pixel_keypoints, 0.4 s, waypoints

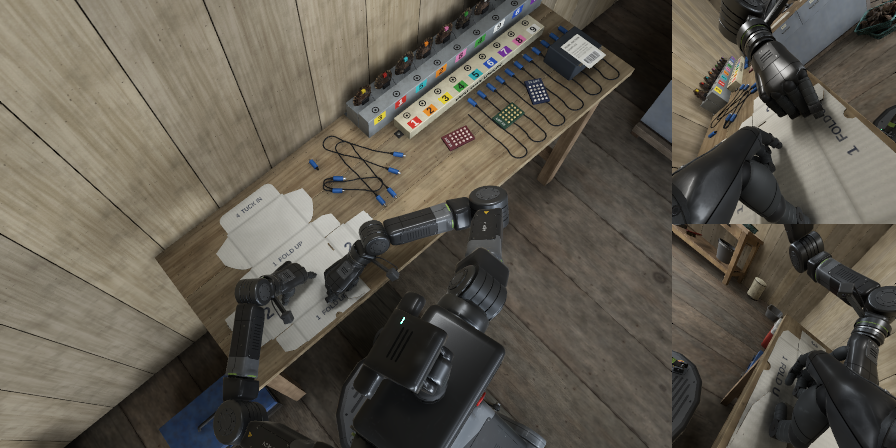R 15 196 1518, -6 49 87, -78 52 -35, 15, tips 17 26 106, 17 69 108, 6 43 74, -10 40 66, -22 39 60. L -102 181 1533, 9 37 92, -72 67 -20, 70, tips 15 12 123, 15 -102 125, 6 -44 74, -10 -40 66, -21 -39 60. Base. Camera 1484, -9 -38 -92

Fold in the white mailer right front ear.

R510544475510568476503576478t500499500i500500500m500500500r500499500l501500499 L457578505454610505473582503t501492502i500510502m500500500r500500500l500500500 B500500500
